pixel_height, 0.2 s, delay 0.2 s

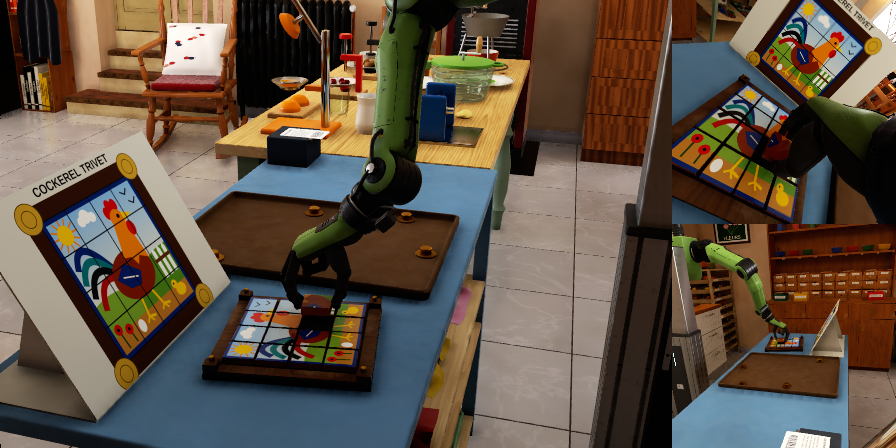R -25 543 1054, -1 100 0, -99 -1 11, 40, tips 14 19 124, 23 73 125, 7 73 126, -10 43 56. Base. Camera 605, 0 37 93, 100 -1 0

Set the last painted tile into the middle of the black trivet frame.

R316309046500500500485t500511499i499495500m500495498r500500500 B500500500
